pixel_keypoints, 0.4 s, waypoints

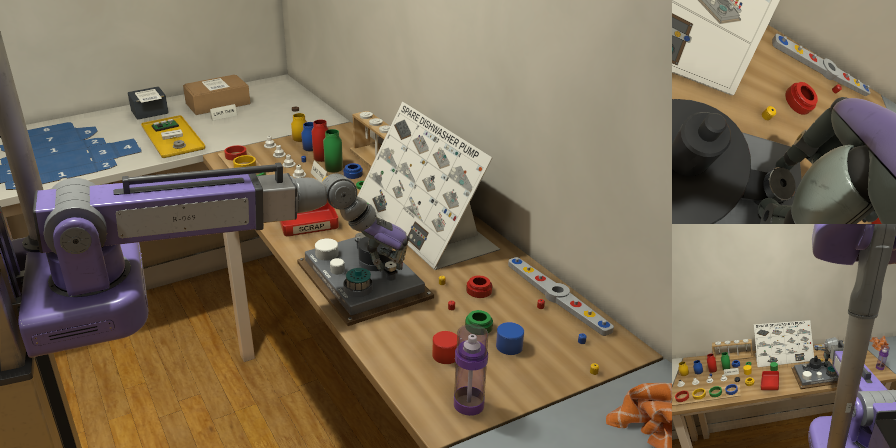R 124 93 1709, 4 87 50, 100 -3 -1, 8, tips 15 27 122, 16 69 123, 7 31 72, -8 28 66, -17 31 57. Base. Camera 1856, -5 -86 -50

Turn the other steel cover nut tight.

R553492499548565493558555506t500497500i499503500m499503512r499502509l499500509 B500500500
